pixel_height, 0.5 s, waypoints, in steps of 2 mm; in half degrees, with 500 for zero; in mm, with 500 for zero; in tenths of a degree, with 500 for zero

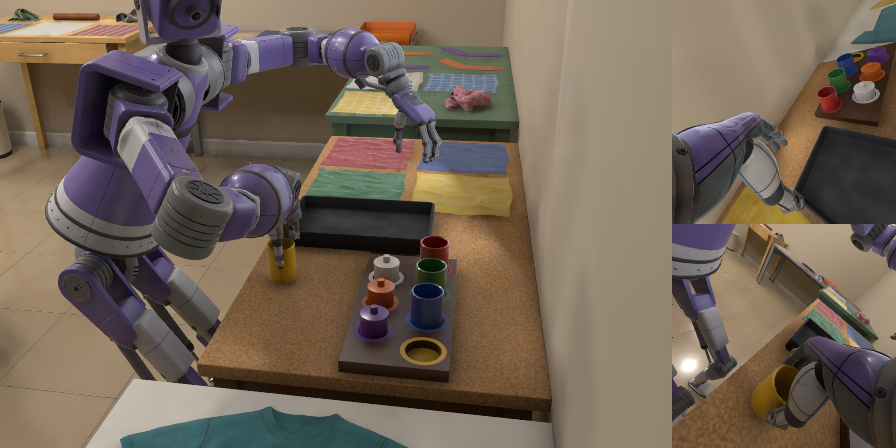R -128 681 1262, 0 100 0, 2 0 100, 51, tips 15 13 124, 24 79 125, 7 79 125, -10 41 58. L 165 558 1513, 0 100 0, -71 0 71, 72, tips 15 -3 124, 24 -90 126, 6 -90 126, -10 -40 66. Base. Camera 1541, -1 44 90, 100 2 0

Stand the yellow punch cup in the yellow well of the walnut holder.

R290243449500518500485t501517498i499492499m500491498r500501498 L413151491500500500501t501500500i500500500m500500500r500500500 B500500500
